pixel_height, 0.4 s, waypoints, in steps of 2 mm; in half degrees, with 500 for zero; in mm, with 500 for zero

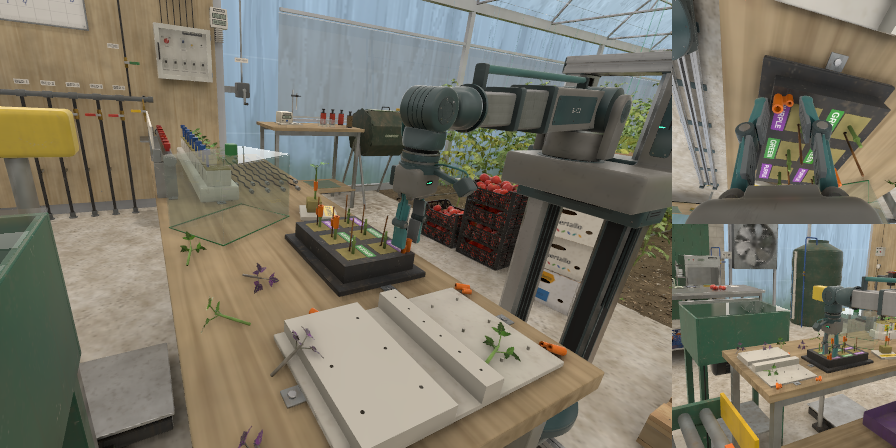R 149 238 593, -1 100 1, -73 0 -69, 33. Camera 1174, 2 35 94, 100 -7 0

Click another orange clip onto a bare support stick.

R406243461498504498500
